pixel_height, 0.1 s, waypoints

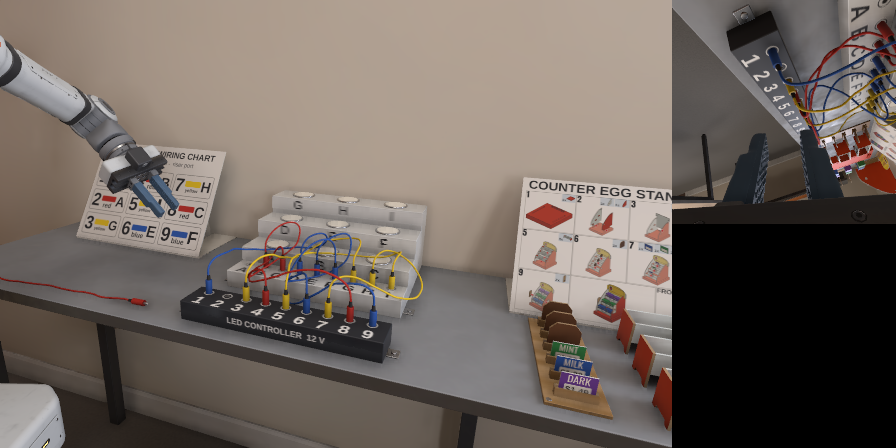R -323 217 806, 67 71 -23, 52 -21 83, 24. Base. Camera 427, 1 29 96, 100 -3 0

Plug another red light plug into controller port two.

R137231156477482489500 B501500499
